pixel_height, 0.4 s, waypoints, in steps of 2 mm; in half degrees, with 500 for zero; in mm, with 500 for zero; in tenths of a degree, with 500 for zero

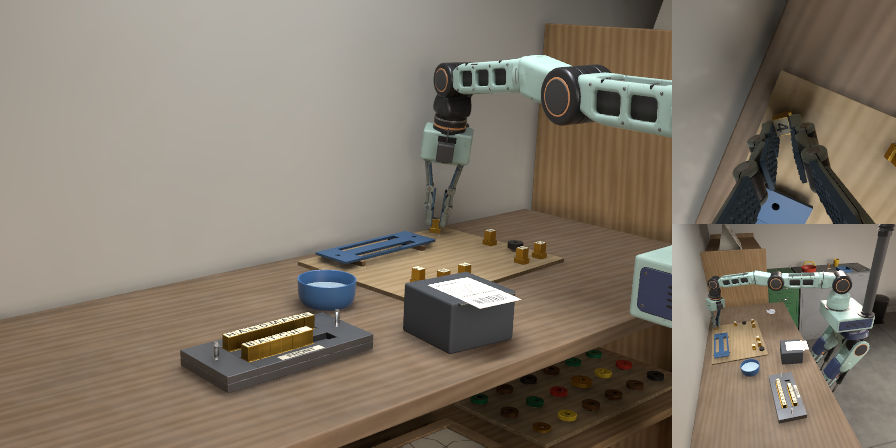R 214 450 1851, -7 99 15, 98 9 -16, 14. Base. Camera 1298, 1 25 97, 100 -2 0

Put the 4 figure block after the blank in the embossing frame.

R436195444505498492493 B500500500
